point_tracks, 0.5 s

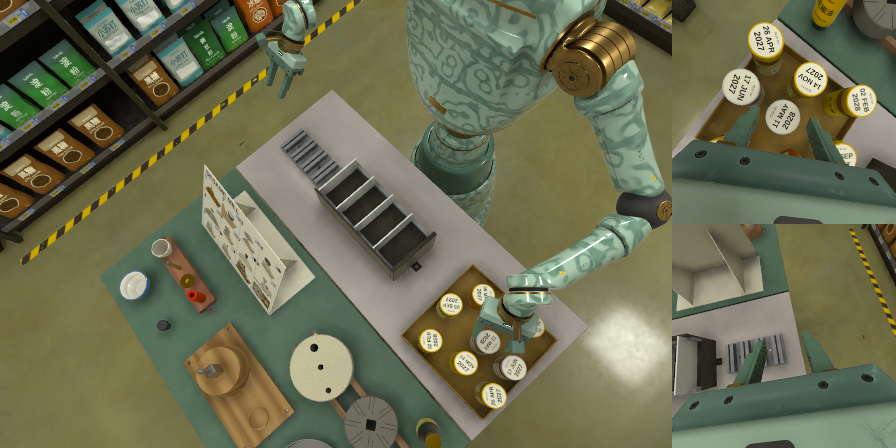R -170 -385 1173, -38 66 65, -64 -69 33, 50. L 364 268 963, -6 67 74, -90 -36 25, 66. Base. Camera 1173, -13 -32 -94
0: (287.8, 47.3, 1.095)
1: (282.2, 94.2, 1.162)
2: (267.5, 79.8, 1.184)
10: (510.7, 312.1, 0.874)
11: (473.3, 330.5, 0.974)
12: (510.2, 346.3, 0.952)
base: (0.000, 0.000, 0.000)

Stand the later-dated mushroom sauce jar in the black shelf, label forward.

0: (287.8, 47.4, 1.095)
1: (282.2, 94.3, 1.162)
2: (267.6, 79.9, 1.184)
10: (505.8, 316.2, 0.908)
11: (469.9, 333.3, 1.008)
12: (505.4, 348.7, 0.987)
